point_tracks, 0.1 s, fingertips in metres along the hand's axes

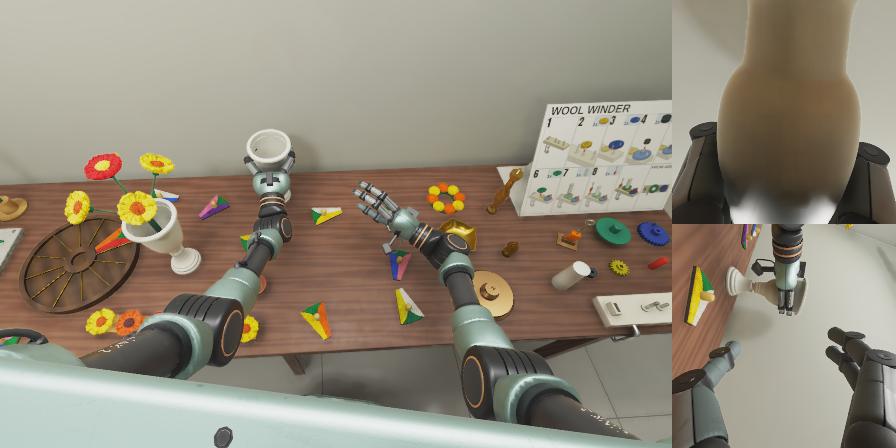R 63 -60 774, -81 -53 24, -9 -30 -95, 96, tips 0 -57 145, 12 55 146, -12 55 146. L -169 -205 830, -9 -94 33, -99 7 -7, 45, tips 0 34 143, 12 -24 145, -12 -31 145. Base. Camera 757, 0 -55 -84
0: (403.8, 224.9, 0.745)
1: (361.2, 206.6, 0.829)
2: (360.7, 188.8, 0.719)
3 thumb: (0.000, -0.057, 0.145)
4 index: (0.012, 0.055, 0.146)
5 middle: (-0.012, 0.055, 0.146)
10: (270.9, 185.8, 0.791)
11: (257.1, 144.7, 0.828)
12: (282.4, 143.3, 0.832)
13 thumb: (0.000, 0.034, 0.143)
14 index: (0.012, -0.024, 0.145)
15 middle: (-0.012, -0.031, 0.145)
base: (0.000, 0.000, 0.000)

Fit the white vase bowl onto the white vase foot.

0: (403.7, 224.7, 0.745)
1: (361.2, 206.5, 0.829)
2: (360.6, 188.6, 0.719)
4 index: (0.012, 0.056, 0.146)
5 middle: (-0.012, 0.056, 0.146)
10: (266.0, 187.0, 0.793)
11: (262.1, 144.7, 0.833)
12: (281.3, 145.7, 0.832)
13 thumb: (0.000, 0.005, 0.135)
14 index: (0.012, -0.010, 0.142)
15 middle: (-0.012, -0.002, 0.136)
